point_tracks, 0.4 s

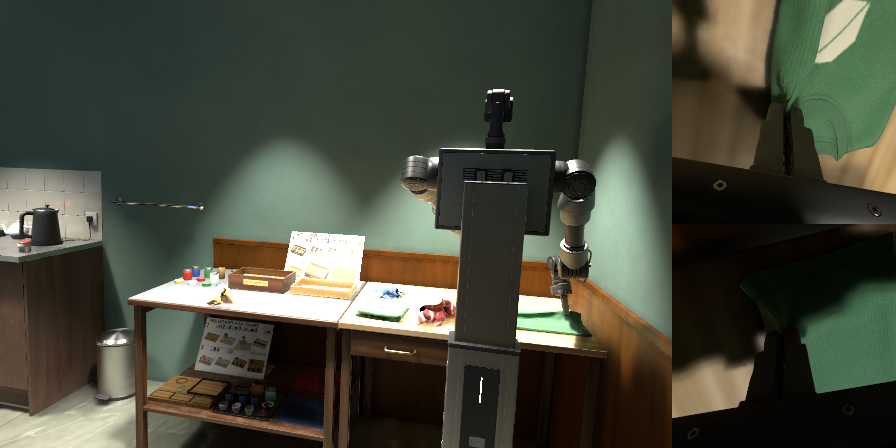R 980 375 1979, 6 98 -21, -24 -19 -95, 4. L 630 353 2073, 8 97 -21, -24 -18 -95, 4. Base. Camera 1423, 3 -99 -12
0: (560.7, 282.8, 2.005)
1: (564.7, 311.1, 1.991)
2: (566.0, 311.1, 1.968)
10: (472.3, 275.4, 2.098)
11: (476.4, 302.2, 2.062)
12: (476.1, 302.3, 2.084)
base: (0.000, 0.000, 0.000)

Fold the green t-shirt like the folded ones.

0: (560.1, 282.2, 2.021)
1: (564.5, 310.3, 2.000)
2: (565.7, 310.0, 1.980)
10: (472.4, 274.0, 2.115)
11: (476.3, 300.6, 2.081)
12: (476.1, 300.7, 2.101)
